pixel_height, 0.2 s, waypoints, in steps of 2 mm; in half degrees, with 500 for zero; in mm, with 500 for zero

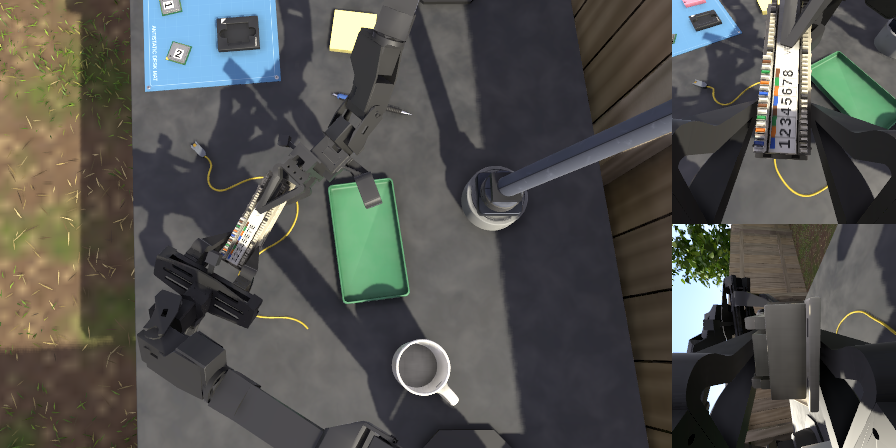R -103 870 201, -70 19 -69, 9 98 18, 28. L -141 877 145, 38 63 68, 87 1 -49, 41. Camera 1836, 0 98 20, 100 0 0

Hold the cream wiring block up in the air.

R267207482499500498489 L240246480500500500490
